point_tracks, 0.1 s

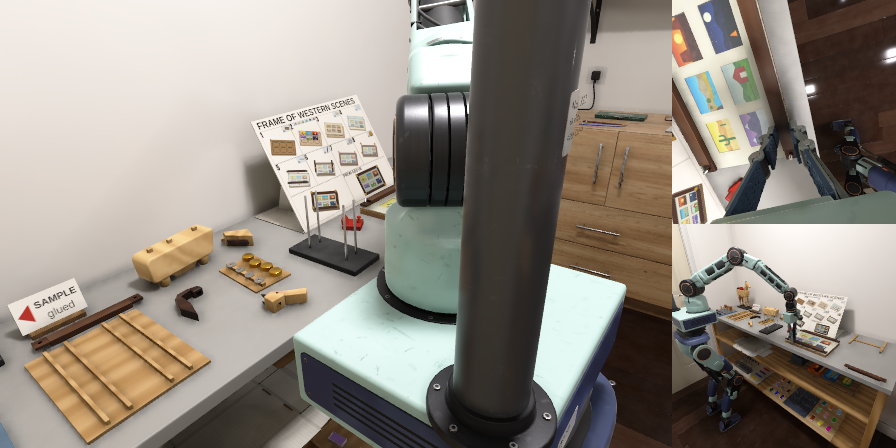R 237 -53 1112, -1 89 46, 76 31 -58, 21. Base. Camera 477, -6 -91 -41
0: (436.0, 155.4, 1.057)
1: (423.3, 199.4, 1.124)
2: (437.9, 204.1, 1.100)
base: (0.000, 0.000, 0.000)

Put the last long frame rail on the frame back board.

0: (435.9, 155.3, 1.057)
1: (421.2, 198.7, 1.127)
2: (440.1, 204.7, 1.096)
